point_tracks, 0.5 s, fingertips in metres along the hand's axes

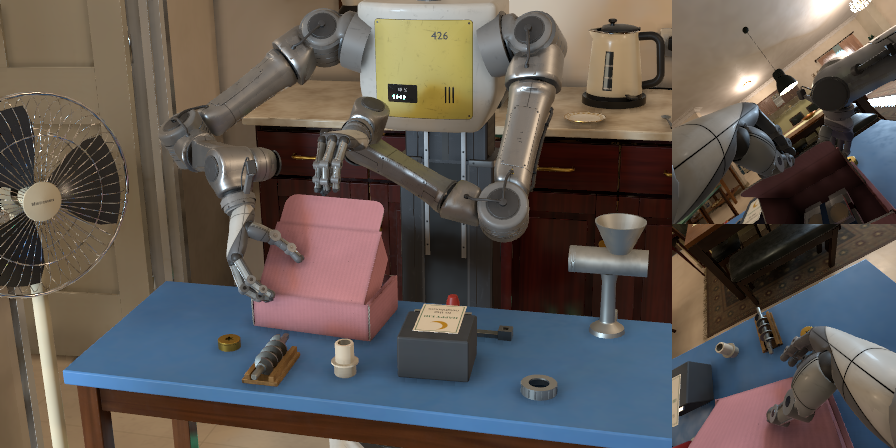R -98 92 2002, 80 61 -2, -57 73 -37, 74, tips 11 6 134, 25 96 136, 7 96 135, -11 97 131. L -23 -71 2090, -21 92 -34, 30 39 87, 0, tips 18 -45 134, 25 -55 136, 7 -55 135, -11 -56 132. Base. Camera 854, -4 -94 -33
0: (228.9, 233.4, 2.005)
1: (296.1, 254.0, 2.020)
2: (265.7, 292.9, 1.985)
3 thumb: (0.011, 0.006, 0.134)
4 index: (0.025, 0.096, 0.136)
5 middle: (0.007, 0.096, 0.135)
6 ring: (-0.011, 0.097, 0.131)
10: (336.0, 129.7, 2.131)
11: (324.4, 187.9, 2.099)
12: (321.2, 183.6, 2.081)
13 thumb: (0.018, -0.045, 0.134)
14 index: (0.025, -0.055, 0.136)
15 middle: (0.007, -0.055, 0.135)
16 ring: (-0.011, -0.056, 0.132)
base: (0.000, 0.000, 0.000)

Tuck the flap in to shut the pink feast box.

0: (229.7, 233.3, 2.007)
1: (296.9, 254.1, 2.021)
2: (265.8, 293.2, 1.986)
3 thumb: (0.011, 0.005, 0.133)
5 middle: (0.007, 0.097, 0.135)
10: (339.8, 148.2, 2.156)
11: (326.6, 204.4, 2.117)
12: (323.6, 199.5, 2.100)
13 thumb: (0.018, -0.051, 0.133)
14 index: (0.024, -0.048, 0.134)
15 middle: (0.007, -0.054, 0.135)
16 ring: (-0.011, -0.051, 0.132)
